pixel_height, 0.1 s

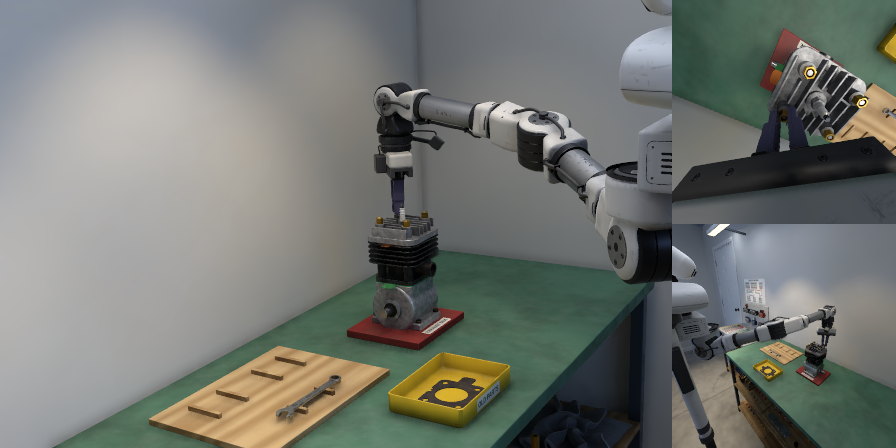R 106 429 1806, 0 100 1, 12 1 -99, 12. Base. Camera 680, -1 25 97, 100 6 0

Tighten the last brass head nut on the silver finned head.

R398206251500536500515 B500500500
